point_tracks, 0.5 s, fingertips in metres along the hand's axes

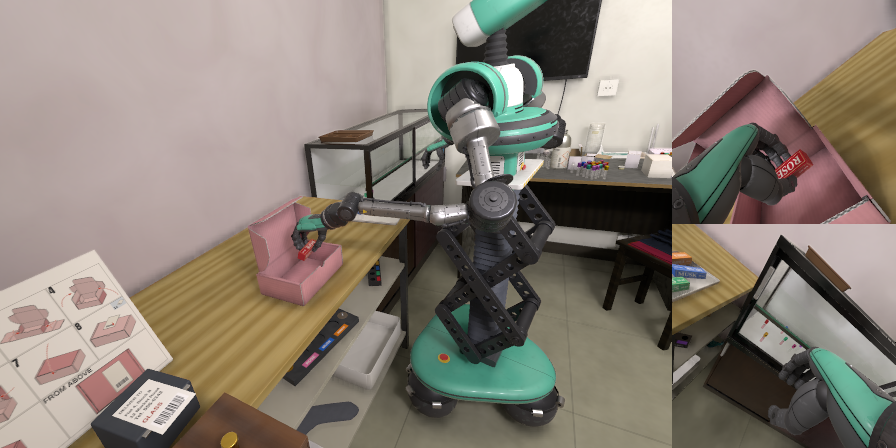R 451 -267 1561, 2 89 46, -85 -23 48, 40, tips 15 19 124, 21 74 125, 4 74 125, -13 74 122, -27 77 109. L -81 64 1007, -19 81 55, 85 42 -33, 18, tips 15 -28 124, 21 -62 125, 4 -61 125, -13 -59 121, -28 -58 109. Base. Camera 563, -10 -90 -41
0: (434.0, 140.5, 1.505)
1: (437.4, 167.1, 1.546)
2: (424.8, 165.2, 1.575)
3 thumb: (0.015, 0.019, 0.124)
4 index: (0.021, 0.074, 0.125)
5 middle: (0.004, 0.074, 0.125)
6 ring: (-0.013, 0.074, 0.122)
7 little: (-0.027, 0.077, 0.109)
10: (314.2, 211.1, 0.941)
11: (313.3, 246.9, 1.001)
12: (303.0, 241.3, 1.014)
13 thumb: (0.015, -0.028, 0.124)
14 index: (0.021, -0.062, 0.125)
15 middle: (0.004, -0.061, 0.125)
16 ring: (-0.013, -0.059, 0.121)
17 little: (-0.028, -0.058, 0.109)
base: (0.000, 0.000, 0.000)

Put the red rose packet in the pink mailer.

0: (434.1, 140.5, 1.505)
1: (437.5, 167.1, 1.546)
2: (424.9, 165.2, 1.575)
10: (310.8, 228.0, 0.985)
11: (308.0, 260.2, 1.047)
12: (302.0, 256.9, 1.055)
13 thumb: (0.015, -0.040, 0.121)
14 index: (0.021, -0.056, 0.123)
15 middle: (0.004, -0.056, 0.124)
16 ring: (-0.012, -0.058, 0.121)
